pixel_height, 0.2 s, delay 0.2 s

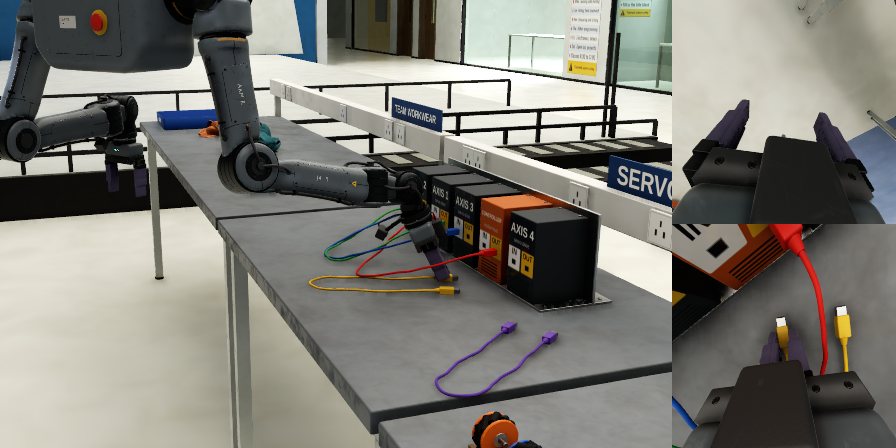R 230 568 1712, 42 91 -5, -10 0 -99, 15. L -546 465 2098, 0 100 0, 82 0 -57, 94. Base. Camera 587, 0 26 97, 100 0 0

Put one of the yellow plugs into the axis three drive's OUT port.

R442246076500492500485 L126188122 B500500500
